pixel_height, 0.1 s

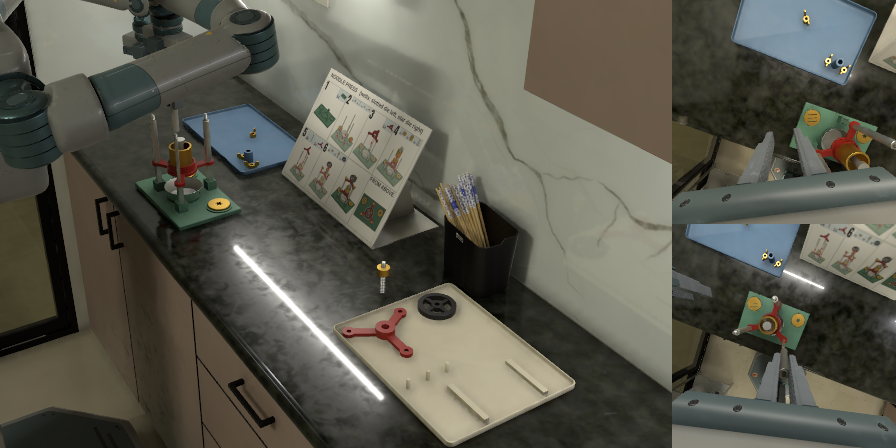R -352 844 1902, 0 100 1, 72 0 -70, 15. L -444 944 2134, 0 100 1, 88 0 -48, 37. Base. Camera 1140, 1 52 85, 100 -1 0

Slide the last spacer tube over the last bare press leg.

R173104289500500499486 L153099196 B500500500
